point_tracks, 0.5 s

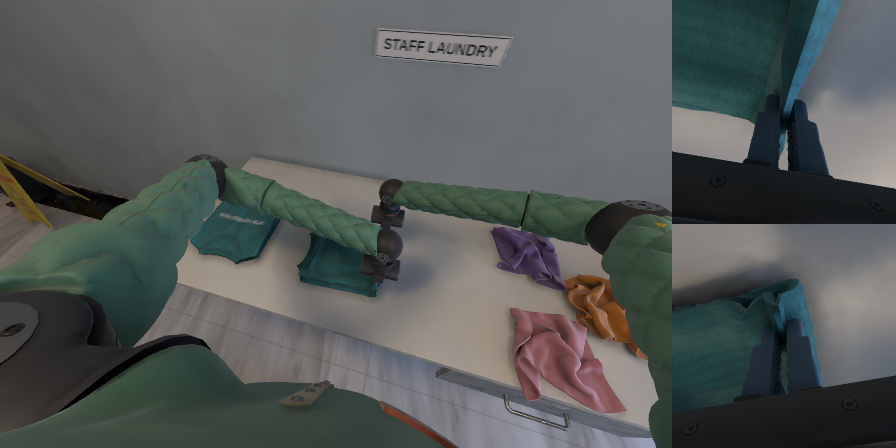R 183 35 932, 1 65 76, 97 18 -17, 7. L 133 191 801, 1 65 76, 97 19 -16, 8. Base. Head 16 49. Camera 1587, 0 -65 -76
0: (387.6, 210.7, 0.840)
1: (379.2, 231.5, 0.934)
2: (386.2, 232.9, 0.929)
10: (380.4, 261.7, 0.709)
11: (379.6, 281.8, 0.798)
12: (371.2, 279.8, 0.803)
base: (0.000, 0.000, 0.000)
head: (0.285, 0.858)

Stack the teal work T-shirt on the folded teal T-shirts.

0: (374.3, 190.4, 0.785)
1: (367.1, 214.8, 0.878)
2: (373.8, 216.0, 0.874)
10: (364.2, 241.1, 0.654)
11: (365.1, 265.1, 0.743)
12: (356.4, 263.2, 0.748)
